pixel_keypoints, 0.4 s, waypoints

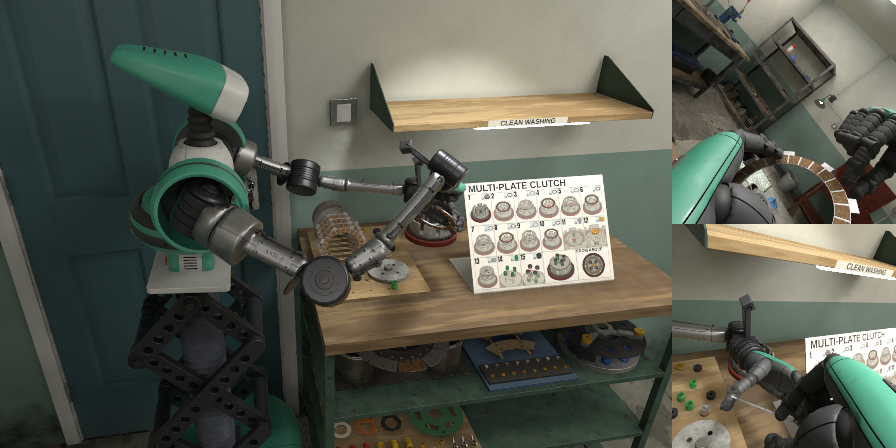R 221 -51 1247, -25 63 74, 57 -52 64, 5, tips 15 33 125, 16 61 126, 6 44 74, -10 40 66, -22 39 60. L 242 -19 1319, -40 39 -83, -92 -15 37, 96, tips 16 17 120, 21 -105 123, 4 -115 121, -13 -119 115, -28 -104 102. Base. Camera 801, 0 -90 -44

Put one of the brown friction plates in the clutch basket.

R611414500587472498594462501t500500500i500500500m500500500r500500499l500500500 L604462500572482500616491500t498497501i500499500m500507502r501505502l500500500 B500500500
